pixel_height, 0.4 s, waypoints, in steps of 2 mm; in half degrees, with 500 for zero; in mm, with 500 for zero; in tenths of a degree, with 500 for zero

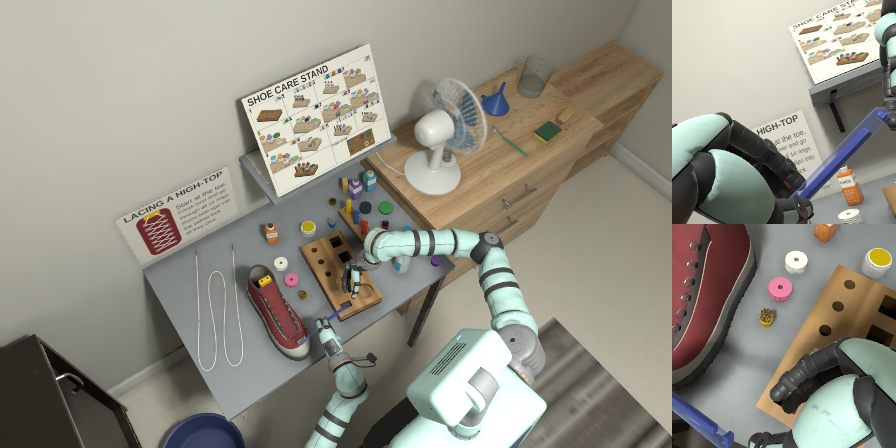R 78 1322 640, -12 74 -66, -42 57 71, 28, tips 13 19 105, 18 60 105, 3 60 105. L 10 1354 562, -13 57 81, 58 71 -40, 5, tips 13 -28 104, 18 -46 105, 4 -45 105. Base. Camera 1505, 2 83 55, 100 -3 0

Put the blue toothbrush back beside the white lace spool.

R347291097487518531501t500500500i500500500m500501500 L322319087504511458495t501481493i499510496m500508496 B500500500
